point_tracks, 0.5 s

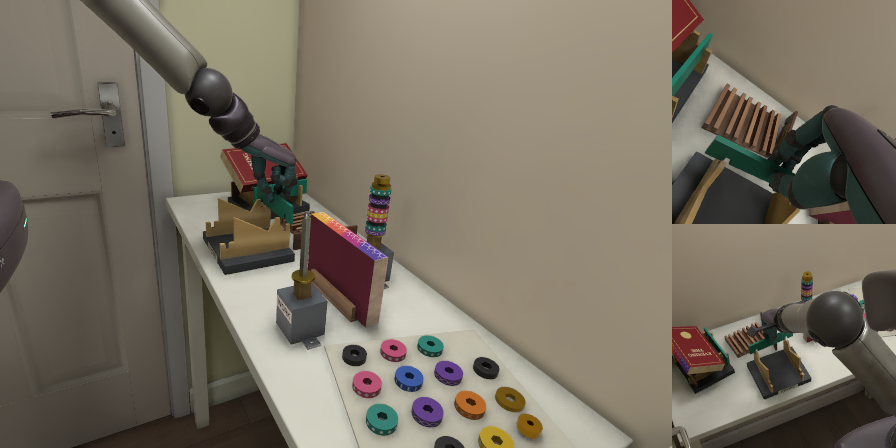R -125 -58 848, -3 90 43, 88 -18 44, 0, tips 15 39 124, 25 53 126, 7 55 125, -10 42 56, -22 42 51. Camera 414, 8 -91 -40
0: (271.1, 135.3, 0.797)
1: (268.5, 195.2, 0.844)
2: (278.0, 193.6, 0.853)
3: (0.015, 0.039, 0.124)
4: (0.025, 0.053, 0.126)
5: (0.007, 0.055, 0.125)
6: (-0.010, 0.042, 0.056)
7: (-0.022, 0.042, 0.051)

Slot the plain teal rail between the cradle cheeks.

0: (271.2, 138.8, 0.799)
1: (268.5, 198.3, 0.846)
2: (277.9, 196.8, 0.854)
3: (0.017, 0.057, 0.117)
4: (0.022, 0.044, 0.122)
5: (0.006, 0.046, 0.120)
6: (-0.011, 0.042, 0.057)
